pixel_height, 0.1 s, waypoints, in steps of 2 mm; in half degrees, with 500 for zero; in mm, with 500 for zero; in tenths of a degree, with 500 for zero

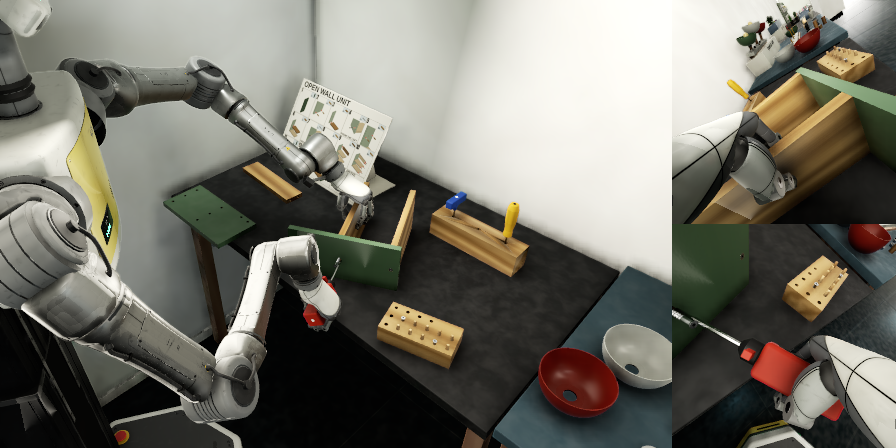R -51 963 880, -36 90 26, 85 43 -30, 0, tips 17 40 129, 24 57 132, 6 49 130, -11 57 130. L 59 893 1163, 5 100 0, -94 5 33, 10, tips 15 -31 134, 25 -57 135, 6 -57 135, -11 -57 132. Base. Camera 1736, 0 61 79, 100 0 0

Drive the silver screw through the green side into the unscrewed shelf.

R313313387498499501500t502523491i498487495m500500500r500498499 L353226416501500501490t504463484i495521490m500511495r500505498 B500501500
